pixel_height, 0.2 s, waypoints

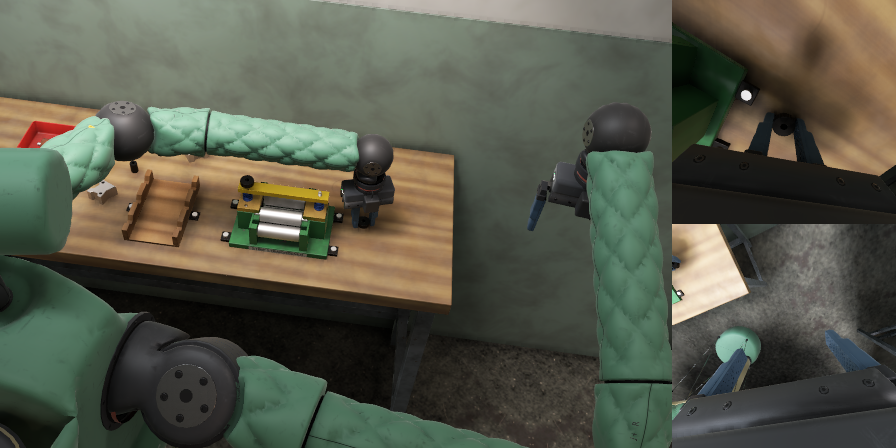R 430 843 731, 0 100 0, 97 0 -25, 110. L 135 1211 1055, 0 100 0, 98 0 21, 29. Base. Camera 1228, 4 76 65, 100 -6 0

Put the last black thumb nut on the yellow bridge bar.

R569229385500500500500 L363216029500497500490
